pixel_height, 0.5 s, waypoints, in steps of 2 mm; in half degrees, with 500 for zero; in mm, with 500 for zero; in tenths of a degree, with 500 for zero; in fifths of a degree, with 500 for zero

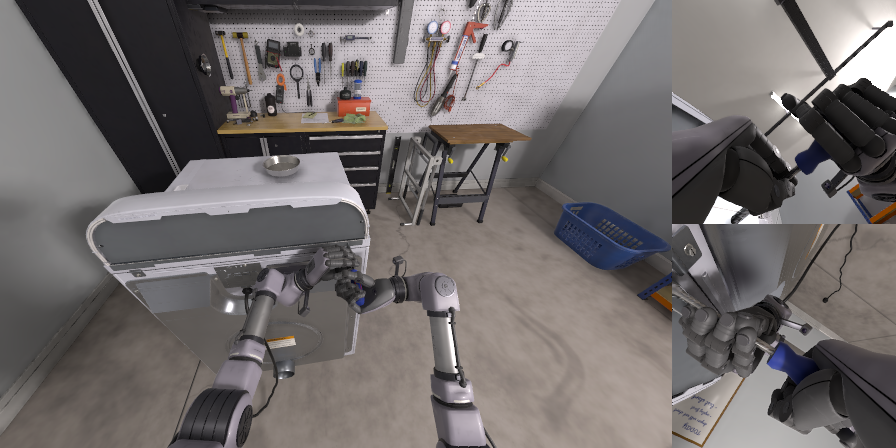R 4 438 322, -77 -64 -2, -63 76 -14, 0, tips 26 54 114, 21 44 91, 5 41 69, -11 35 55, -25 27 66. L 52 482 402, 98 3 18, -3 100 -1, 0, tips 14 -44 123, 21 -50 125, 5 -47 124, -11 -52 121, -29 -53 108. Base. Head 0 40. Camera 1385, 0 64 77, 100 0 0

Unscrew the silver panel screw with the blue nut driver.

R332282462505499464500t503529480i499488496m500504498r500506504l500500498 L351261454500500500501t508462476i498526485m500508495r500505498l499500500 B500500500
